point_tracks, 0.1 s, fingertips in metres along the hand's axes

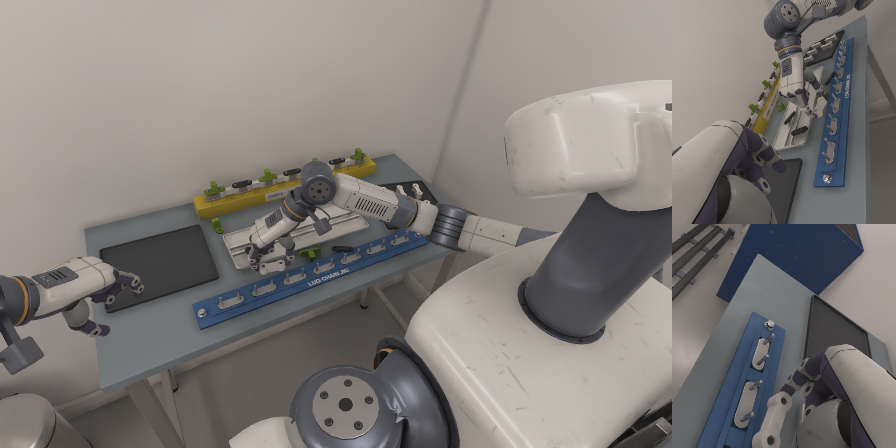R -145 89 839, -7 74 67, -94 16 -29, 36, tips 15 11 124, 15 79 125, 7 45 62, -10 43 55, -22 42 51. L -334 133 578, 5 58 82, -51 72 -47, 34, tips 15 -13 124, 15 -80 125, 7 -43 74, -10 -40 66, -22 -39 60. Base. Camera 712, 8 -74 -67
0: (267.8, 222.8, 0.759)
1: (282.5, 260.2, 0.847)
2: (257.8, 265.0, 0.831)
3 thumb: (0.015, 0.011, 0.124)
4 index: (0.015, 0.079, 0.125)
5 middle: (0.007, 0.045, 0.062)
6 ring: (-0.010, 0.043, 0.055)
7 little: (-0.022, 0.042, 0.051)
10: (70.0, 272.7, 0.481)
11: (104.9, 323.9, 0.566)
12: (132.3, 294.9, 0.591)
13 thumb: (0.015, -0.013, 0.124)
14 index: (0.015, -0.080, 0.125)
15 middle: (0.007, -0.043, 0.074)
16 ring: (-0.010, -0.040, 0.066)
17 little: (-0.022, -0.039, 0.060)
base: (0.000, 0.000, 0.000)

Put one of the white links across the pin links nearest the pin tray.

0: (248.2, 231.3, 0.735)
1: (261.7, 268.7, 0.823)
2: (243.4, 274.2, 0.808)
3 thumb: (0.016, 0.020, 0.124)
4 index: (0.016, 0.070, 0.125)
6 ring: (-0.011, 0.043, 0.055)
7 little: (-0.022, 0.042, 0.050)
10: (69.6, 273.0, 0.480)
11: (104.6, 324.2, 0.565)
12: (132.2, 294.9, 0.591)
13 thumb: (0.014, -0.012, 0.124)
14 index: (0.015, -0.081, 0.125)
